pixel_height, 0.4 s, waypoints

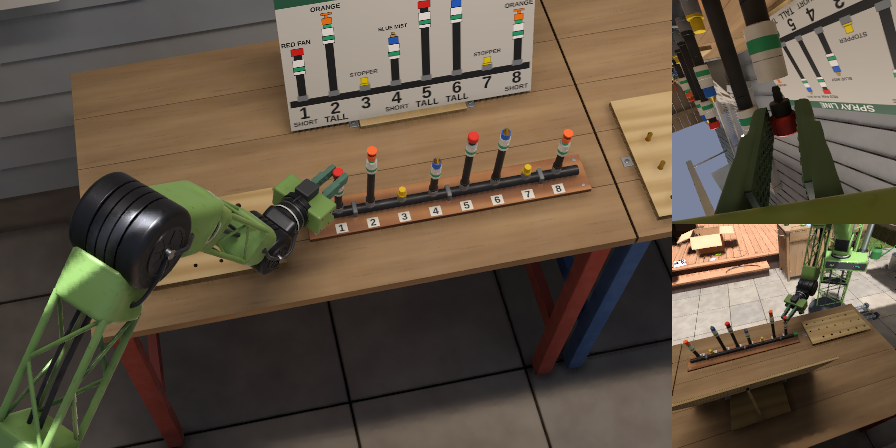R -11 1576 1019, 61 23 76, -78 0 62, 19. Base. Camera 1736, -1 87 50, 100 1 0

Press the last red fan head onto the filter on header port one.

R340172157500500499481 B500500500
